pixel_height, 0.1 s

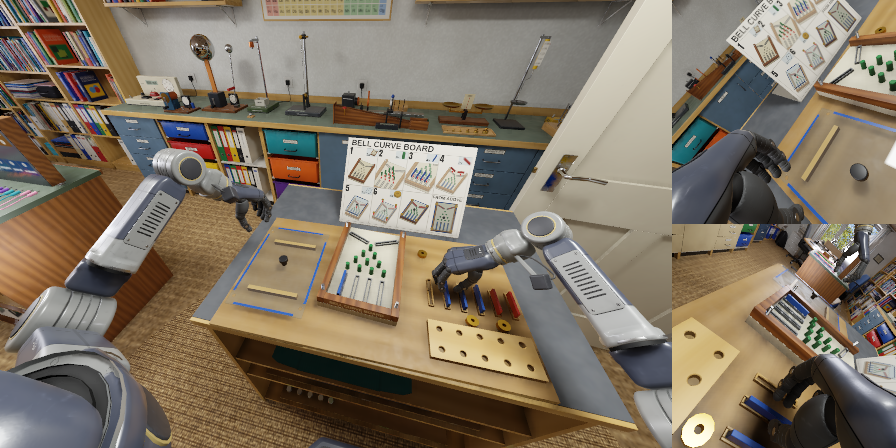R 294 513 350, -4 100 1, -98 -4 21, 20, tips 15 29 124, 24 64 125, 6 64 125, -10 40 66, -22 40 59. L -218 413 490, 0 100 0, -60 0 -80, 39, tips 15 -20 124, 21 -74 125, 4 -74 125, -12 -74 122, -28 -76 109. Base. Camera 565, 0 65 76, 100 0 0

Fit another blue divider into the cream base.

R448287047500500500494t500504500i500495500m500495500r500500500l500500500 L256221151500500500501t500500500i500500500m500500500r500500500l500499500 B500500500
